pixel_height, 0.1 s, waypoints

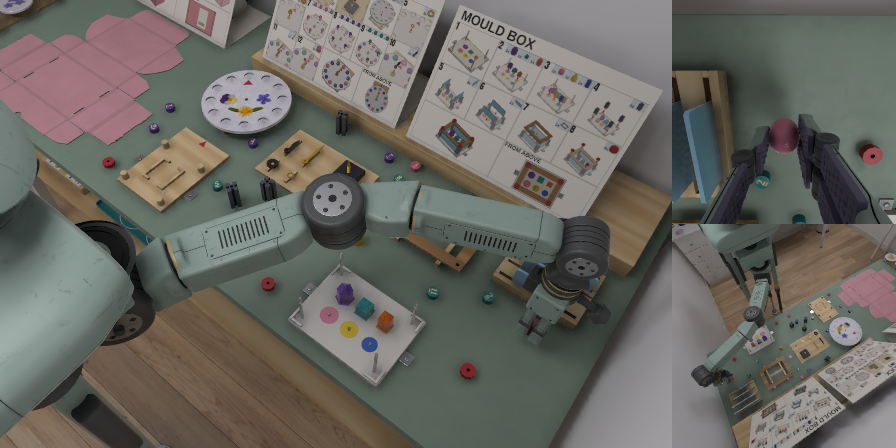R 350 916 440, 0 100 0, -63 0 -78, 28. Base. Camera 987, 0 81 58, 100 0 0

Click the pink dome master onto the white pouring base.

R531317092500500501472 B500500500
